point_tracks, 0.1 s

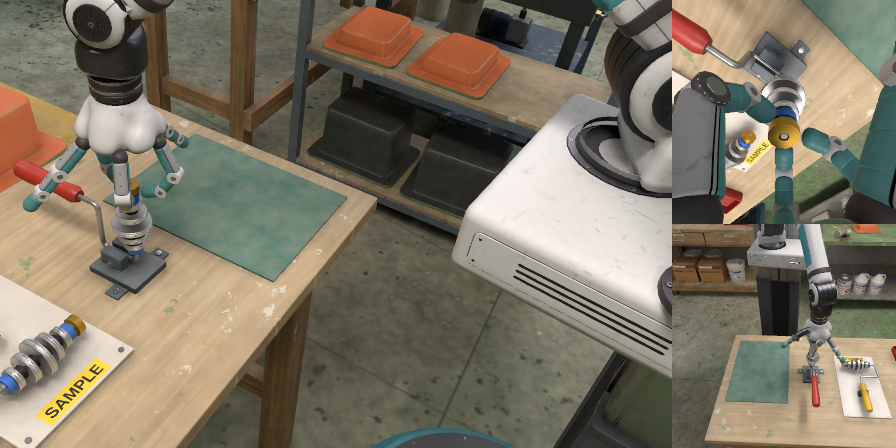R -274 -42 861, -11 75 65, 72 51 -47, 34, tips 0 -25 132, 113 -37 129, 15 20 133, -15 20 133, -113 -37 129. Base. Camera 709, 12 -75 -65
0: (118.6, 113.4, 0.782)
1: (116.8, 181.4, 0.873)
2: (139.9, 201.4, 0.848)
3: (0.000, -0.025, 0.132)
4: (0.113, -0.037, 0.129)
5: (0.015, 0.020, 0.133)
6: (-0.015, 0.020, 0.133)
7: (-0.113, -0.037, 0.129)
base: (0.000, 0.000, 0.000)

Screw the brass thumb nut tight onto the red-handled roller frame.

0: (118.9, 113.0, 0.783)
1: (118.9, 183.2, 0.871)
2: (137.6, 199.5, 0.850)
3: (0.000, -0.020, 0.132)
4: (0.113, -0.036, 0.129)
5: (0.012, 0.016, 0.133)
6: (-0.012, 0.016, 0.132)
7: (-0.112, -0.037, 0.130)
